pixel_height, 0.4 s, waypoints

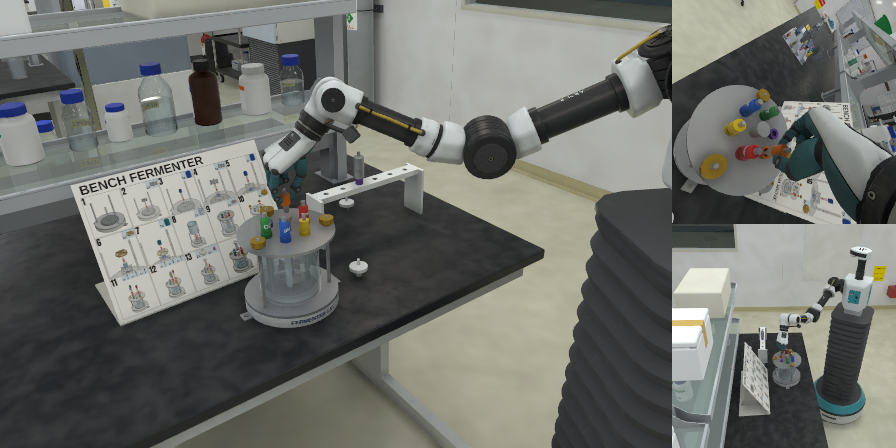R -122 486 1056, -13 98 18, -83 0 -56, 6, tips 15 31 124, 16 59 125, 6 45 63, -10 42 56, -22 42 51. Base. Camera 710, -2 46 89, 100 4 0

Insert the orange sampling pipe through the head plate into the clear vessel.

R285211191500500500494t503528488i505473487m500500500r500499501l500500500
